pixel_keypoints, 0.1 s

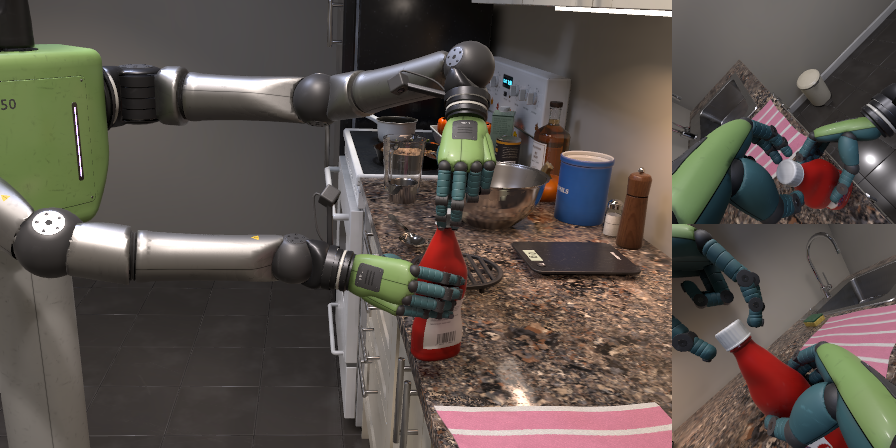R 157 82 984, 85 15 50, 48 16 -86, 42, tips 15 18 124, 21 76 125, 4 75 125, -12 72 121, -27 88 110. L 160 -13 950, -2 94 33, 16 -33 93, 42, tips 16 -17 124, 24 -74 125, 6 -74 125, -10 -41 59, -22 -40 53. Camera 510, 3 -95 -32

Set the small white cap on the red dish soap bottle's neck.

R539569501596577495616588508t500533490i499481496m500489497r500495499l500500500 L618360500603475501620496497t499502500i500498500m500497500r500501505l500501504
